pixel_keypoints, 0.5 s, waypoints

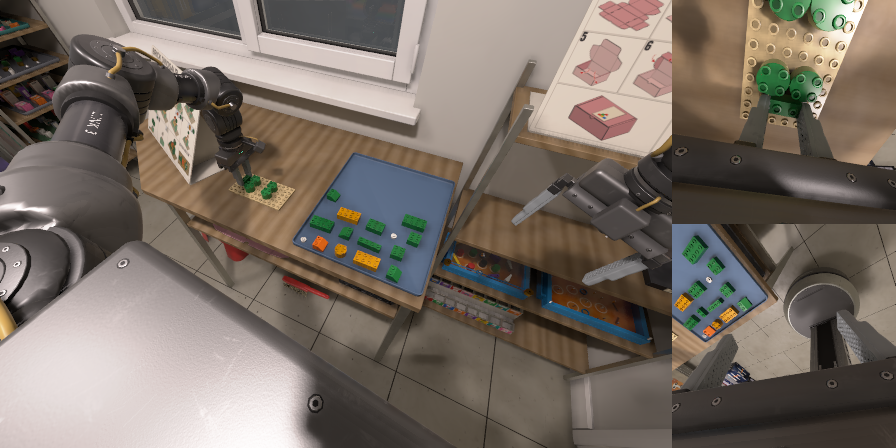R 325 32 398, -21 55 81, 64 71 -31, 110. L -291 -146 856, 0 62 79, -44 71 -55, 30. Camera 620, 0 -61 -79

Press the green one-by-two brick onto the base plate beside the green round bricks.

R810454499 L398388511407436520411431500
